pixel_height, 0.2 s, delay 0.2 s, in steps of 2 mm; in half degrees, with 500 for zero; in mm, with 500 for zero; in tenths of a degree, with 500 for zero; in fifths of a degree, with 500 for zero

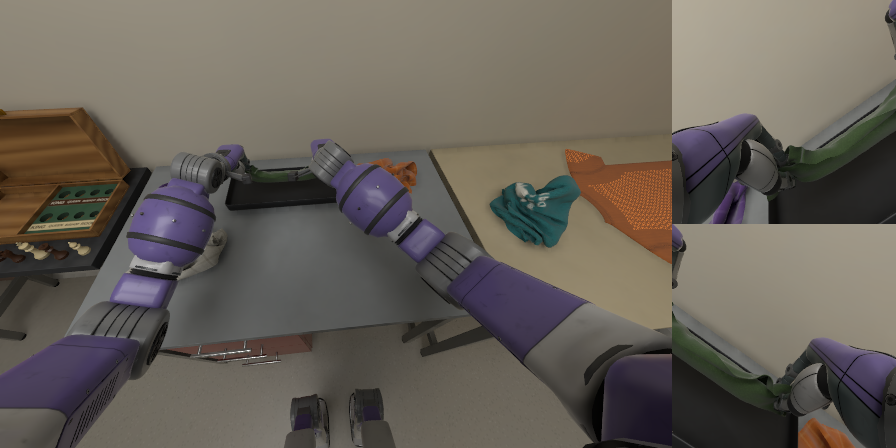R -46 445 512, -4 94 33, -13 -34 93, 0, tips 14 40 125, 24 51 126, 3 49 125, -10 43 56. L -260 447 494, -2 94 34, 5 34 -94, 0, tips 15 -37 125, 24 -52 126, 5 -50 126, -10 -44 55. Base. Head -5 55. Camera 1342, 0 82 57, 100 0 0

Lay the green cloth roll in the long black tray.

R319171436501500500500t504527488i496486494m502490494r500499500 L248176434500500500500t503472488i496515494m500513492r500501500 B500500500
